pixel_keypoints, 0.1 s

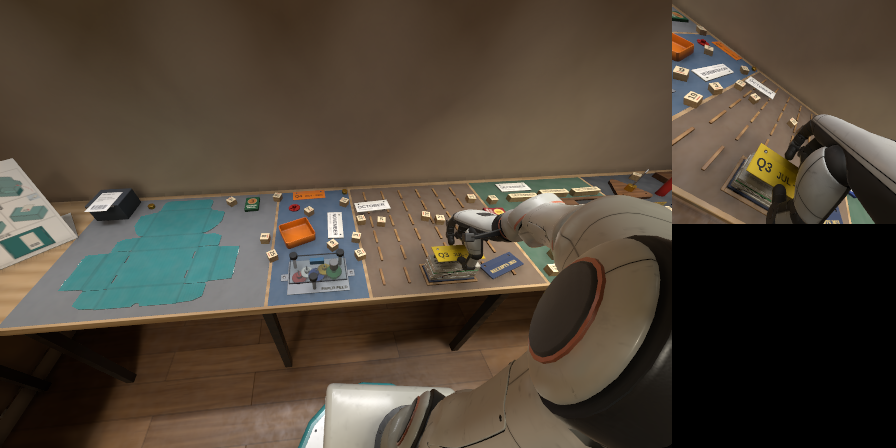R 352 85 734, 0 71 70, -6 -70 71, 29, tips 23 32 157, 23 101 159, 9 64 89, -14 61 79, -31 60 72. Base. Camera 1433, 0 -72 -69

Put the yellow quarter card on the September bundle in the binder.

R633500503620550510615536496t500507498i501493498m500500500r500500500l501499501
